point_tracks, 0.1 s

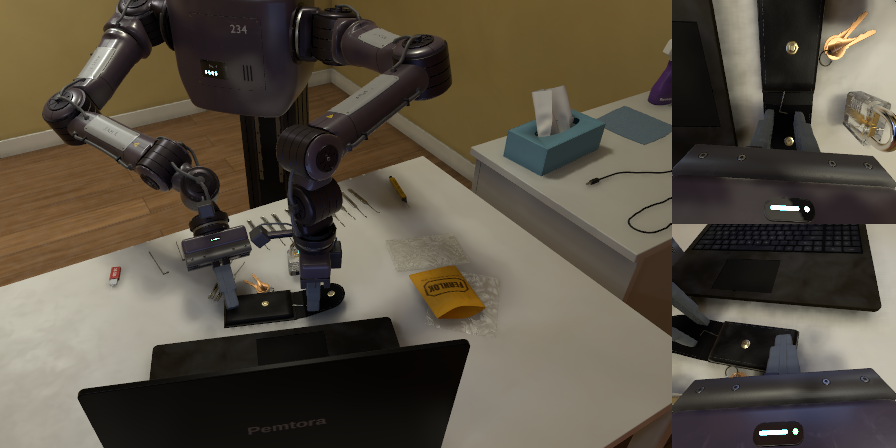R -178 132 991, 31 93 -20, -92 24 -30, 0. L -40 126 1005, -4 79 61, -9 -61 78, 26. Camera 725, 0 -80 -60
0: (211.8, 234.6, 1.016)
1: (236.2, 298.6, 0.994)
2: (224.7, 301.9, 0.988)
10: (312.8, 242.4, 0.931)
11: (311.0, 286.4, 1.023)
12: (312.4, 305.4, 0.987)

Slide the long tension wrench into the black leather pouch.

0: (212.0, 239.3, 1.021)
1: (235.9, 303.4, 1.003)
2: (224.3, 306.7, 0.996)
10: (304.9, 243.3, 0.932)
11: (312.7, 287.0, 1.023)
12: (315.2, 305.7, 0.987)
